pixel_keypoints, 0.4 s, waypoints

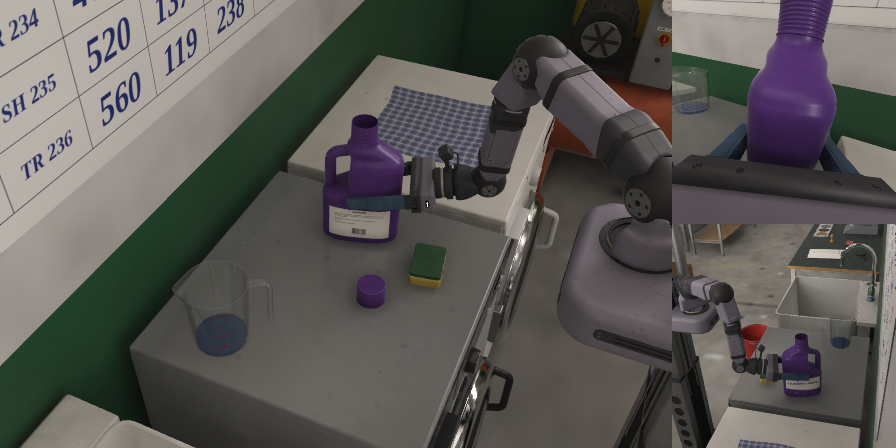R 40 -75 1506, -98 5 20, 12 -66 74, 92. Camera 1053, 1 -75 -66

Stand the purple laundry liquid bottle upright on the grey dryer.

R576440499516478489522413508
